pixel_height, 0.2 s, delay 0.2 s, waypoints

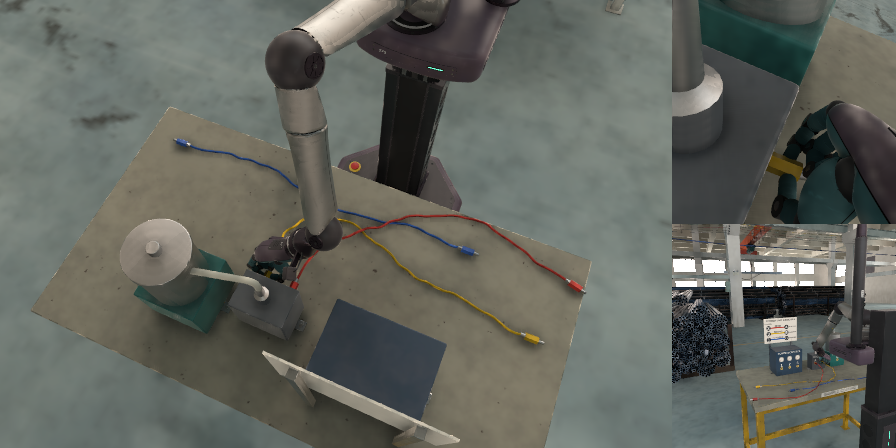R -188 1162 384, -14 93 -33, -92 0 39, 1, tips 14 37 104, 18 60 108, 6 45 62, -10 43 56, -22 42 51. Base. Camera 1209, -2 91 41, 100 3 0

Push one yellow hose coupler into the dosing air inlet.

R267277048500499500499t506519488i505479486m500501499l501500499 B500500500
